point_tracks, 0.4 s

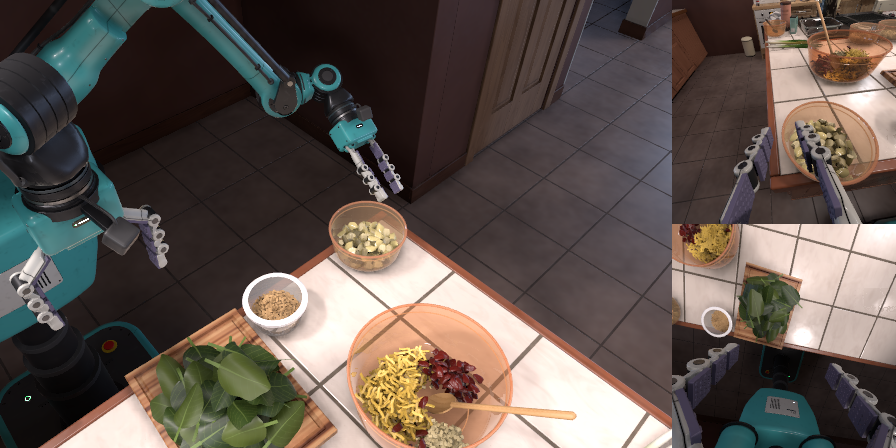R -263 78 639, -1 69 72, -73 49 -48, 116. L 105 -76 1138, 51 86 -5, -73 40 -56, 35. Camera 1802, 1 -69 -72
0: (74.5, 217.8, 0.553)
1: (160.5, 259.4, 0.672)
2: (52.0, 323.3, 0.607)
10: (356.3, 137.3, 1.144)
11: (376.7, 191.4, 1.123)
12: (394.6, 181.8, 1.154)

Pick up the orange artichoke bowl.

0: (75.1, 217.9, 0.553)
1: (161.1, 259.4, 0.672)
2: (52.7, 323.4, 0.607)
10: (361.5, 162.5, 1.166)
11: (381.7, 216.1, 1.144)
12: (399.1, 206.1, 1.175)
